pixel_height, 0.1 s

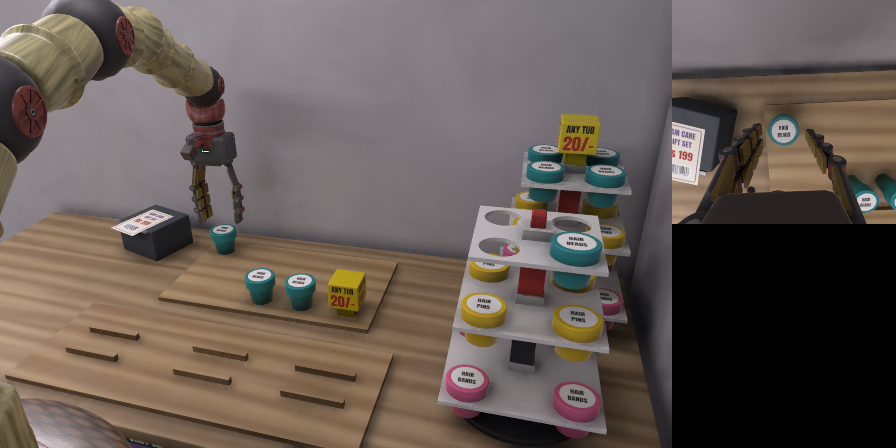R -272 514 1151, 1 100 0, 95 -1 -31, 68. Base. Camera 618, -2 43 90, 100 4 0

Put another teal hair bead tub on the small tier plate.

R221215096 B500500500
